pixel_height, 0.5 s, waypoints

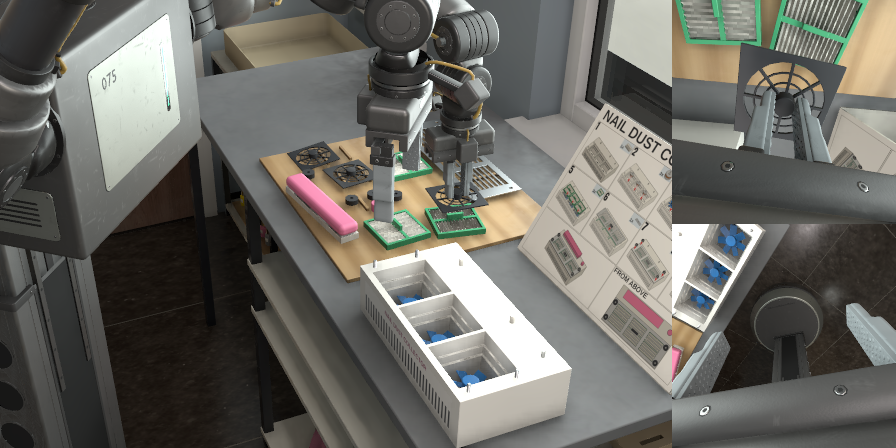R 63 554 942, 0 100 0, -31 0 -95, 110. L 202 865 1453, 1 100 0, 96 -1 27, 18. Base. Camera 988, -1 54 84, 100 1 0

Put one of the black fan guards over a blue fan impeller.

R397183434 L414240138500490502482 B500500500
